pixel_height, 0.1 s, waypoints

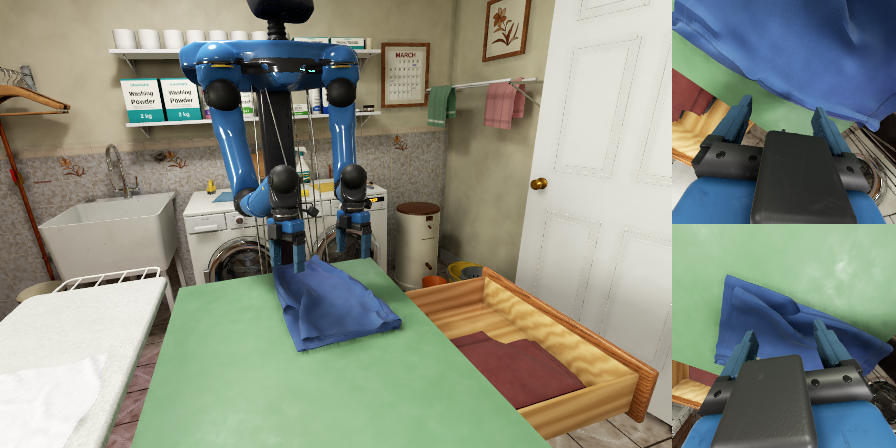R -144 384 817, -2 99 -13, -76 7 64, 80. L 35 410 951, -4 99 -11, -72 5 69, 87. Base. Camera 697, -1 32 95, 100 4 0

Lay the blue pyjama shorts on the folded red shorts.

R287266302504514499500 L352253281503512499500 B500500500
